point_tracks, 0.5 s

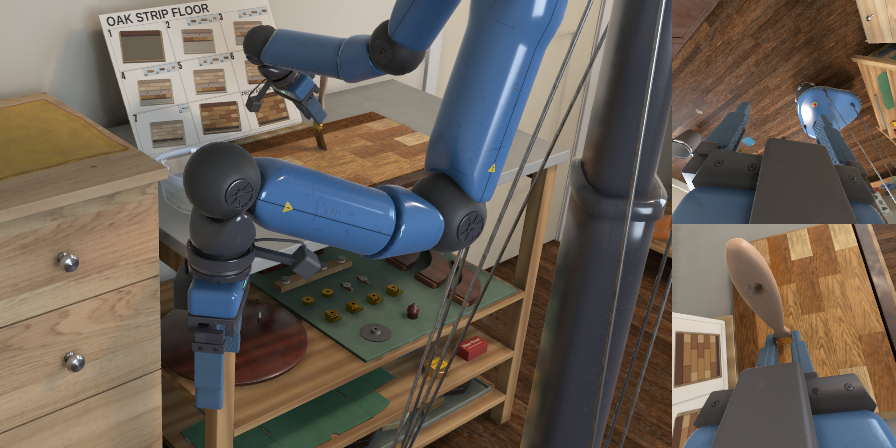R -45 -231 2017, 43 50 75, 66 38 -64, 22. L -127 156 1043, -7 89 45, 7 -45 89, 94. Base. Camera 1626, 7 -89 -45
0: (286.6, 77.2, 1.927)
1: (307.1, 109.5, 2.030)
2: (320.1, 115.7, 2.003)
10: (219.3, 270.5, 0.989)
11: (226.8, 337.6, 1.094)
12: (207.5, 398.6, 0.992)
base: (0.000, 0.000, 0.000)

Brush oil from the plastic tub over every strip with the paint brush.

0: (233.0, 84.4, 1.843)
1: (256.5, 124.1, 1.936)
2: (262.6, 127.2, 1.923)
10: (219.3, 270.4, 0.989)
11: (226.7, 337.5, 1.094)
12: (207.4, 398.6, 0.992)
